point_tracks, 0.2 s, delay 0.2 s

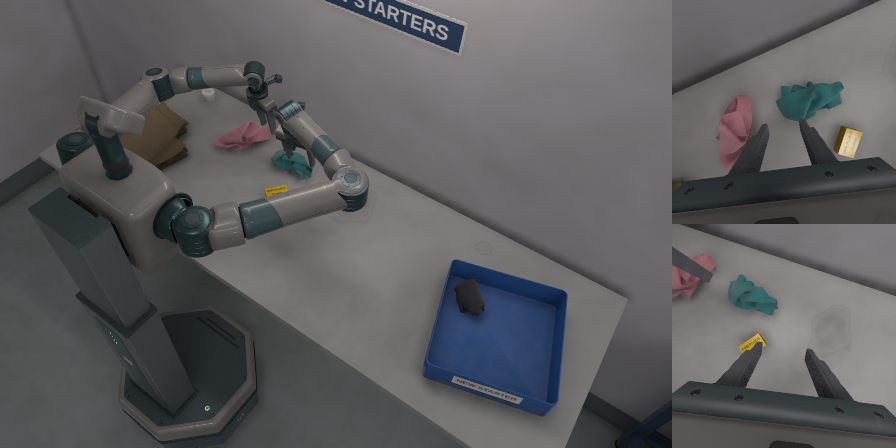R -122 -229 1877, 8 42 91, 90 36 -24, 78. L -262 -379 2075, 9 55 83, 64 61 -47, 55. Base. Camera 1565, 2 -63 -78
0: (295.3, 138.8, 1.768)
1: (288.0, 153.2, 1.889)
2: (312.7, 162.5, 1.865)
10: (261.4, 102.6, 1.976)
11: (273.3, 130.5, 2.057)
12: (262.0, 120.4, 2.093)
base: (0.000, 0.000, 0.000)

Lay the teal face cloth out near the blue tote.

0: (288.6, 154.5, 1.720)
1: (281.2, 165.8, 1.840)
2: (306.5, 170.5, 1.830)
10: (272.9, 111.5, 2.044)
11: (282.1, 137.8, 2.126)
12: (277.6, 129.2, 2.157)
